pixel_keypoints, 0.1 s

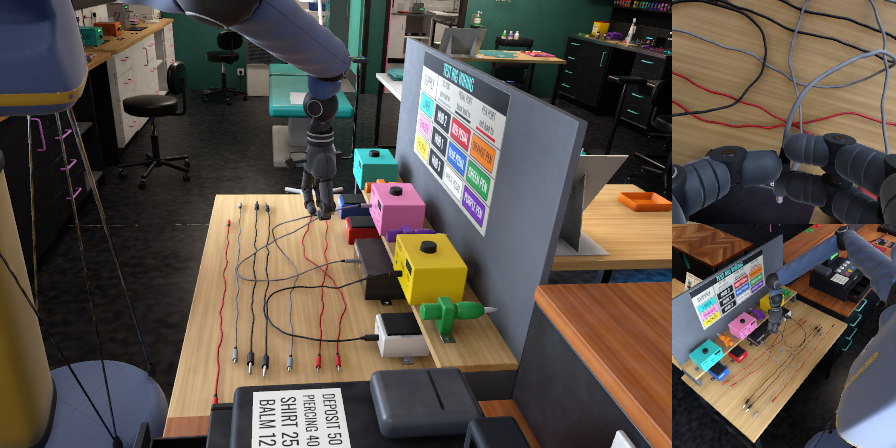R -39 -22 1266, -2 89 45, -32 -43 84, 1, tips 0 -13 159, 15 9 160, -15 11 161. Base. Camera 1501, 5 -90 -43

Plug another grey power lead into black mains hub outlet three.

R490434473490509475490504471t500514491i500490494m500488493 B500500500
